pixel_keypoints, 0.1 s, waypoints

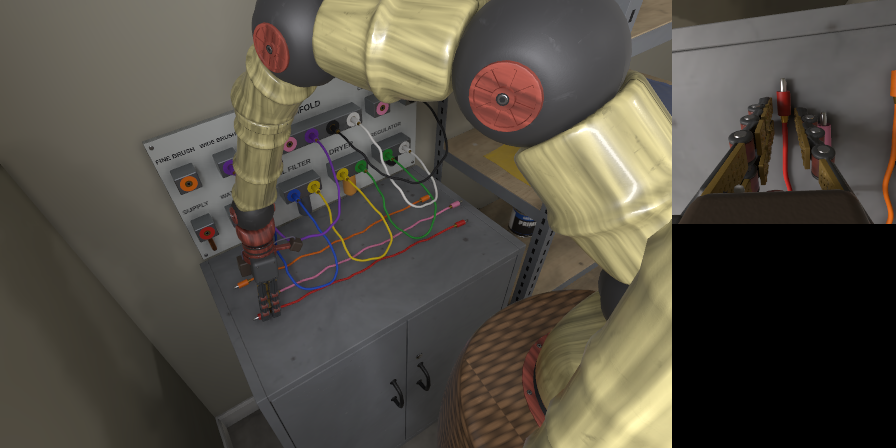R -160 195 925, 1 80 60, -43 -54 73, 23. Base. Camera 781, -11 -72 -68

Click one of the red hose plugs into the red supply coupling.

R427570506434632510430617502 B500500500
